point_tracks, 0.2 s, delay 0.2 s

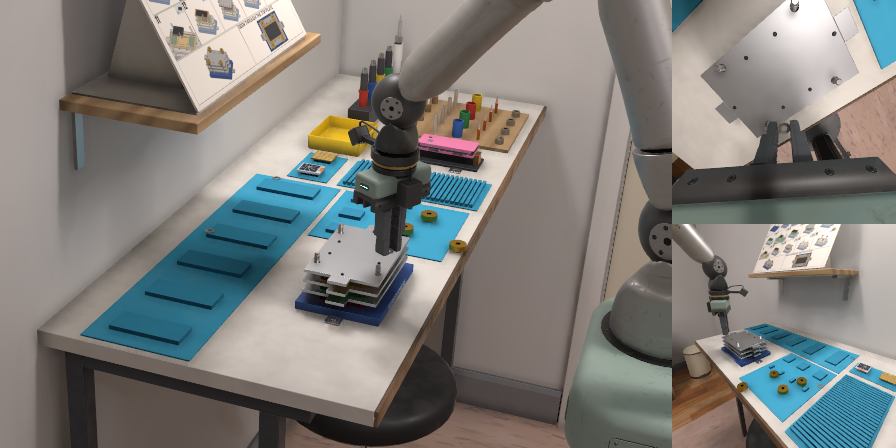R 78 30 1656, -4 90 43, 76 -25 60, 14. Camera 839, 5 -90 -43
0: (393.0, 168.1, 1.604)
1: (379.1, 246.1, 1.645)
2: (396.0, 240.1, 1.666)

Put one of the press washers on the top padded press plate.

0: (383.0, 178.4, 1.589)
1: (369.7, 256.7, 1.630)
2: (385.7, 251.0, 1.650)
